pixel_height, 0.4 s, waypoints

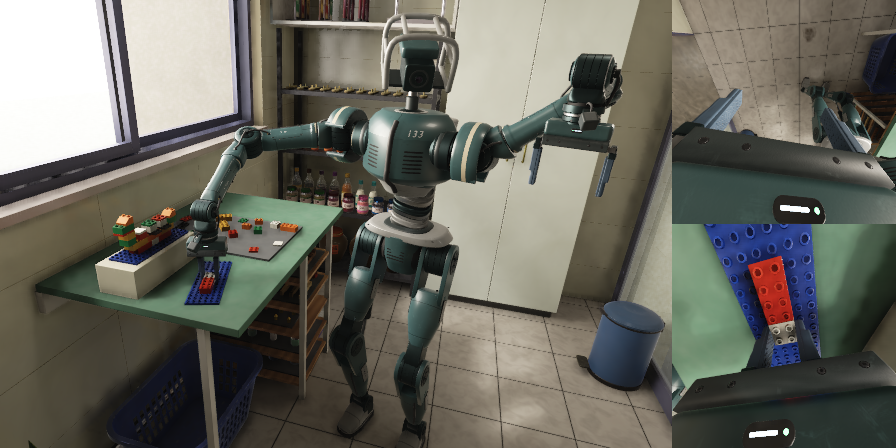R -360 653 1174, 1 100 1, -100 1 -8, 30. L 462 229 827, 0 100 0, -83 0 56, 110. Base. Camera 679, 1 37 93, 100 -4 0

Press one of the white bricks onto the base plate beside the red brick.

R209274026500500500511 L564183451500500500500 B500500500
